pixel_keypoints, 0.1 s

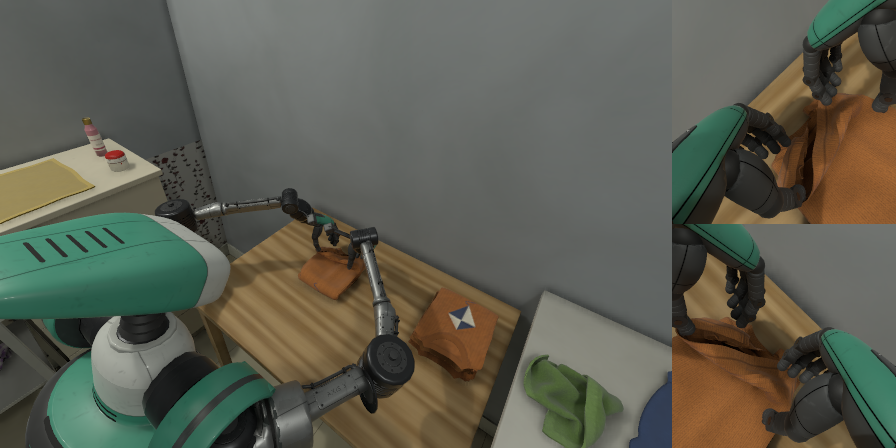R 54 117 1047, -20 75 64, 30 -57 76, 46, tips 15 17 124, 21 77 125, 4 77 125, -13 78 122, -27 80 110. L -34 72 1096, 5 86 50, -84 31 -44, 45, tips 15 -17 125, 21 -77 125, 4 -77 126, -13 -78 121, -28 -80 110. Base. Camera 812, 3 -78 -63

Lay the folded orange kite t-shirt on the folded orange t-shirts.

R524515507512566502518544509t500499500i500500500m500500500r500500500l500500500 L487488506482537508496529503t500500500i500500500m500500500r500500500l500500500 B500500500
